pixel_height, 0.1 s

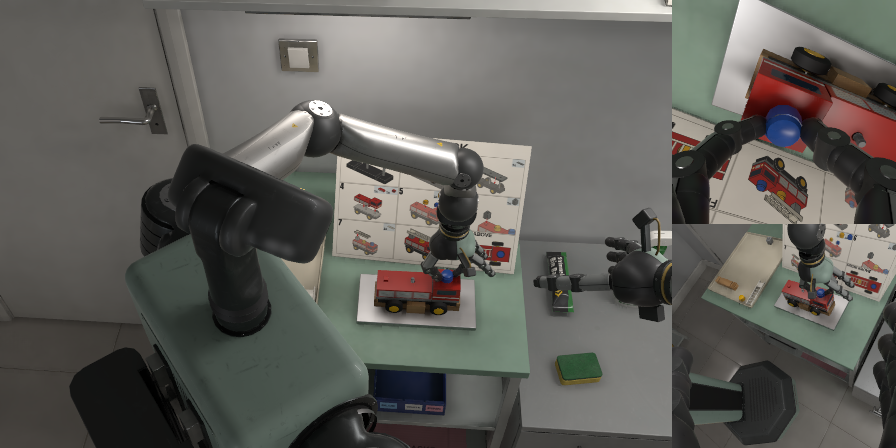R 338 932 679, -51 61 60, 85 24 47, 126, tips 0 -75 145, 23 74 147, 0 74 147, -23 74 147. L 196 1326 962, -1 100 1, -97 0 -24, 21, tips 0 20 145, 23 -90 139, 0 -19 146, -23 -90 139. Base. Camera 1443, -2 77 64, 100 3 0

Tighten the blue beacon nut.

R581268511 L446272117499555501485t500488496i500505503m500519493r500507504 B500500500
